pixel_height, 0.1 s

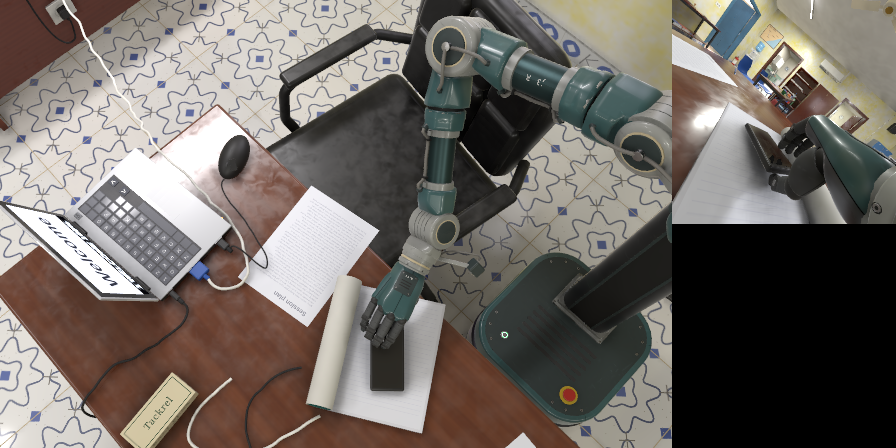R 83 1227 257, -31 84 -45, -36 -54 -76, 39, tips 15 17 124, 21 70 125, 4 71 125, -12 71 122, -27 73 109. Camera 1270, -1 93 36, 100 1 0

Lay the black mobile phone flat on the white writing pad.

R387326042500500498498t500503500i500501500m500501500r500500500l500500500
